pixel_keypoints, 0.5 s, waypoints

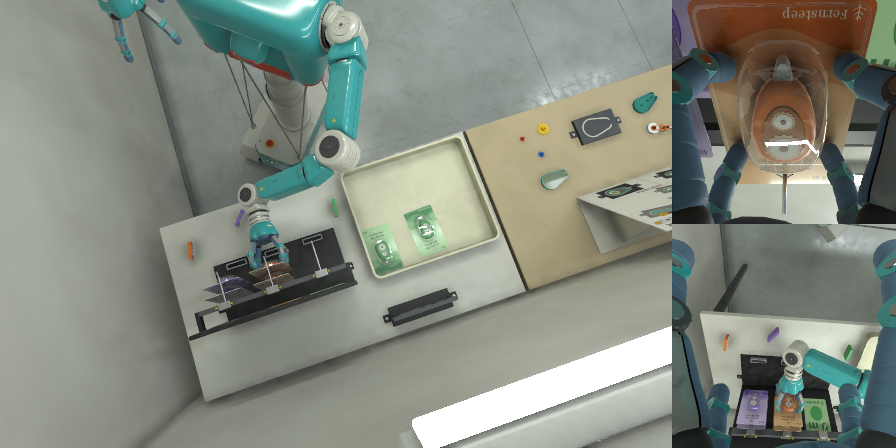R -394 -405 772, -1 15 99, 93 37 -5, 126, tips 0 -73 123, 72 0 123, 0 72 123, -72 0 123. L -176 118 1030, 29 92 -26, 71 -3 71, 80, tips 0 47 123, 47 0 123, 0 -46 123, -47 0 123. Base. Camera 1201, 0 -15 -99

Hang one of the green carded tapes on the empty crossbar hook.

R275141500277187500341224500 L424500501451557503418563498t500504500i504500500m500495500r495500500 B500500500
